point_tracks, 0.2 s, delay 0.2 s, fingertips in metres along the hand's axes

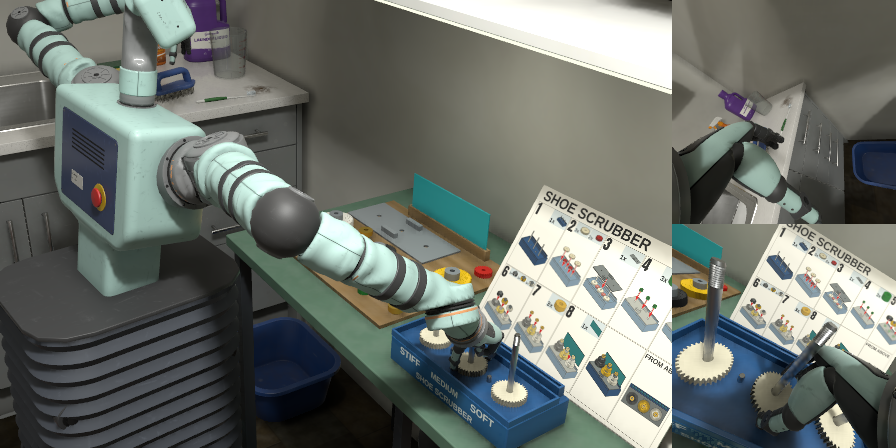R 226 225 1326, -13 73 67, 92 -16 36, 36, tips 13 5 104, 13 71 106, 5 38 52. L -380 -410 1954, -2 89 45, -19 44 -88, 81, tips 13 10 103, 18 -89 104, 3 -90 105. Base. Camera 862, 2 -89 -45
0: (490.9, 311.2, 1.246)
1: (457.1, 363.1, 1.316)
2: (486.3, 355.4, 1.336)
3 thumb: (0.013, 0.005, 0.104)
4 index: (0.013, 0.071, 0.106)
5 middle: (0.005, 0.038, 0.052)
10: (175.4, 4.5, 1.900)
11: (171.1, 59.9, 1.910)
12: (186.0, 49.5, 1.998)
13 thumb: (0.013, 0.010, 0.103)
14 index: (0.018, -0.089, 0.104)
15 middle: (0.003, -0.090, 0.105)
base: (0.000, 0.000, 0.000)

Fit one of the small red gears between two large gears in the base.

0: (495.7, 265.6, 1.217)
1: (459.7, 321.8, 1.285)
2: (492.1, 313.9, 1.308)
3 thumb: (0.013, 0.003, 0.104)
4 index: (0.013, 0.076, 0.106)
5 middle: (0.005, 0.037, 0.061)
10: (175.4, 4.4, 1.900)
11: (171.1, 59.8, 1.909)
12: (186.0, 49.4, 1.998)
